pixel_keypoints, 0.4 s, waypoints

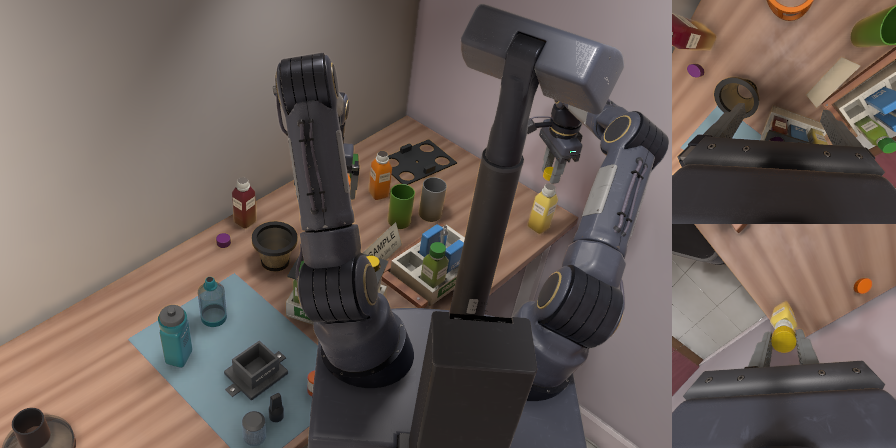R 511 -122 1842, -3 73 69, -25 -67 70, 33. L -23 -74 1729, -4 73 68, 100 8 -3, 110. Base. Camera 2092, 4 -73 -68

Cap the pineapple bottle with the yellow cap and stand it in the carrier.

R724375512717444513709426510 L490386500 B500500500
